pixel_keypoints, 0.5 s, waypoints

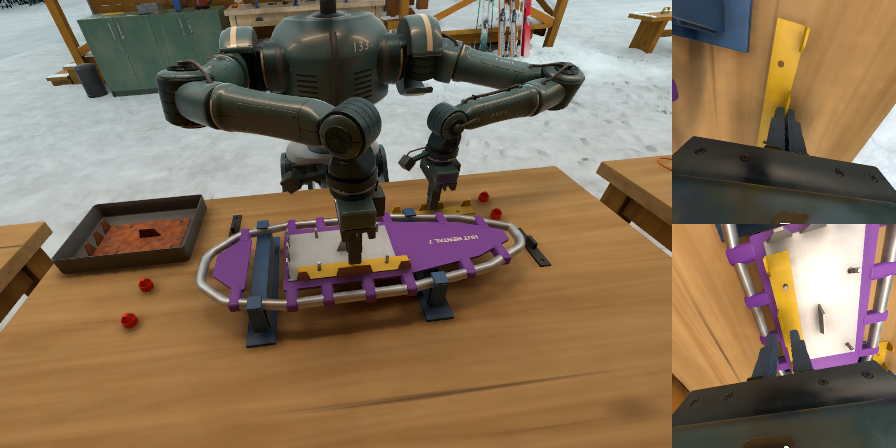R 28 44 530, 5 77 64, -11 -63 77, 18. L 235 -50 796, 5 77 64, -10 -63 77, 2. Base. Camera 501, -4 -77 -64

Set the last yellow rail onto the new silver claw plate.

R458403588472503577462485573 L594367413585439419587444425 B500500500
